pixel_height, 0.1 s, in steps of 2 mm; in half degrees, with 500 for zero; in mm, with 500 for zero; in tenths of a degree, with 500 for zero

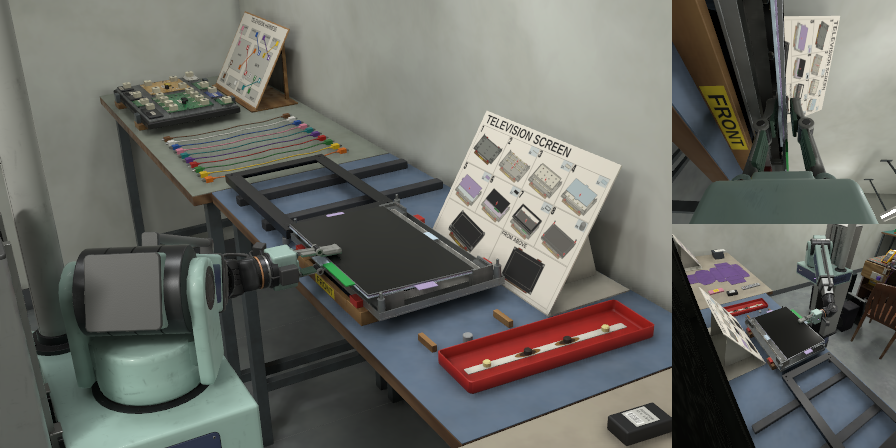R -55 758 1572, 91 4 42, 4 -100 2, 16. Base. Camera 1632, -3 40 92, 100 6 0

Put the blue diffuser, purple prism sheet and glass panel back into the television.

R320259437500500500500
